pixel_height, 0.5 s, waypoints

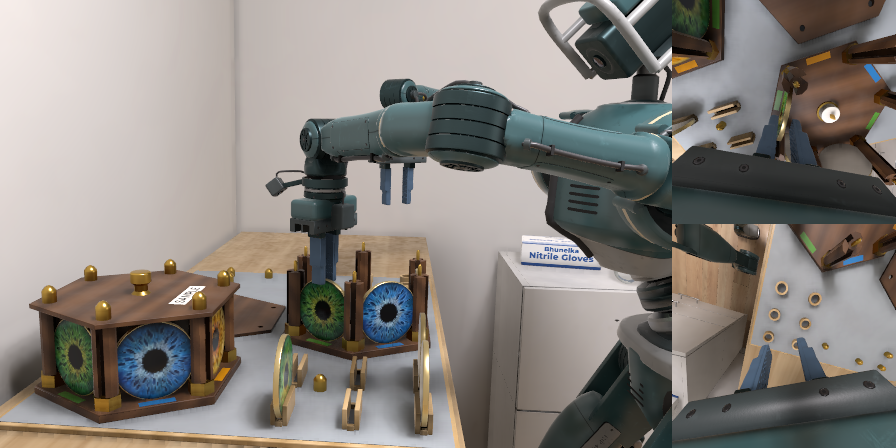R 126 169 1333, 1 100 0, -91 0 -41, 36. L -15 246 991, 0 100 0, 59 0 81, 17. Base. Camera 373, 0 17 99, 100 -1 0

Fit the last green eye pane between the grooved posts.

R395197205501500500500 L315263156499444500509 B500500500
